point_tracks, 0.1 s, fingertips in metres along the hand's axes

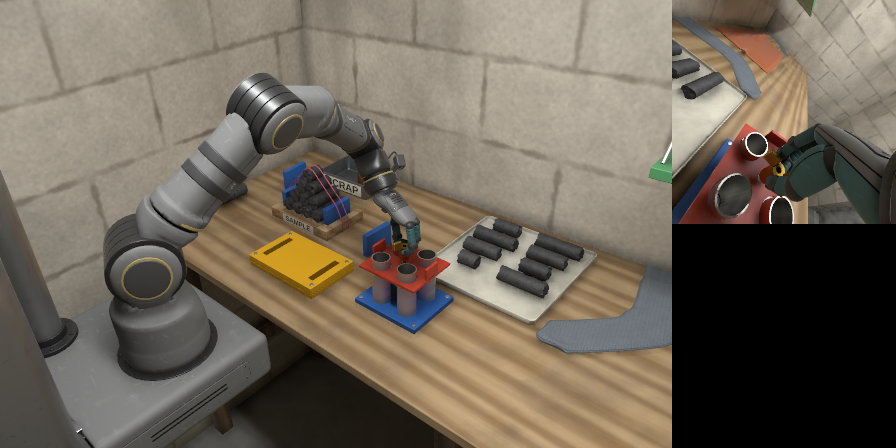R 129 44 1079, 7 85 52, 52 41 -75, 12, tips 13 25 104, 20 49 105, 6 49 105. Base. Camera 734, -6 -86 -51
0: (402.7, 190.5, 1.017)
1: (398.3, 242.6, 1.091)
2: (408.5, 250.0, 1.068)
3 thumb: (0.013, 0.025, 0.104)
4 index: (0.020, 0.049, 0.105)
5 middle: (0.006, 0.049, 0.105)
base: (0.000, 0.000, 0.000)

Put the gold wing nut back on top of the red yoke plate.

0: (402.5, 194.2, 1.021)
1: (399.9, 247.2, 1.091)
2: (406.4, 251.9, 1.076)
3 thumb: (0.014, 0.034, 0.102)
4 index: (0.019, 0.043, 0.103)
5 middle: (0.005, 0.046, 0.104)
